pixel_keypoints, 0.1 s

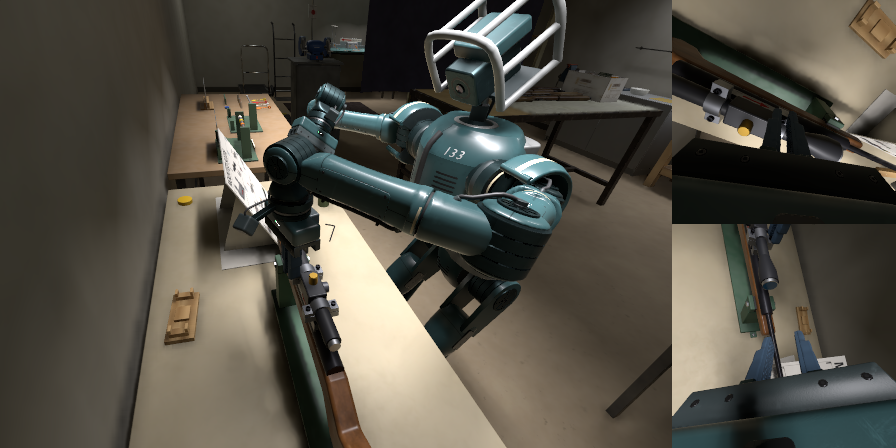R -88 -117 771, -36 92 -18, -73 -39 -56, 30. L -80 81 588, -7 83 55, -55 -49 67, 9. Base. Camera 629, 7 -83 -55

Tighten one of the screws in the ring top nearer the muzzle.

L454480502452559498457569506 B500500500
